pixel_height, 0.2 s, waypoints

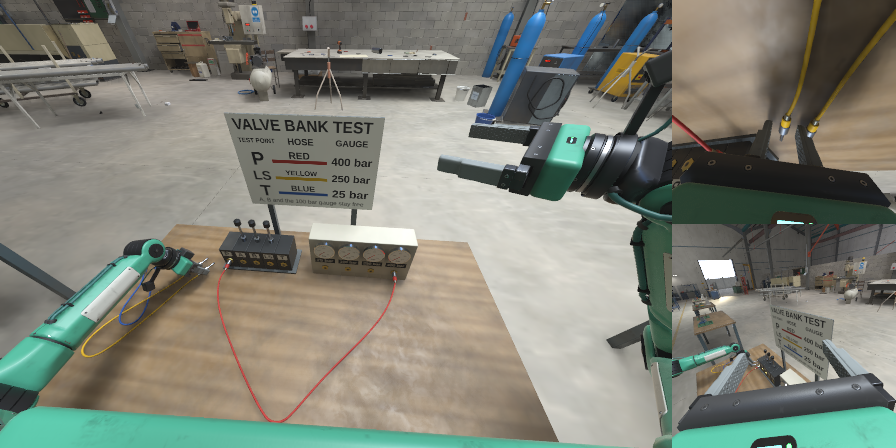R 188 141 316, -74 13 66, 65 -8 75, 110. L -492 681 485, 25 90 36, -83 1 56, 34. Base. Camera 705, 0 68 73, 100 0 0

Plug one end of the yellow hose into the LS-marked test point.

R464145565500500500500 L201269017501501500500 B500500499
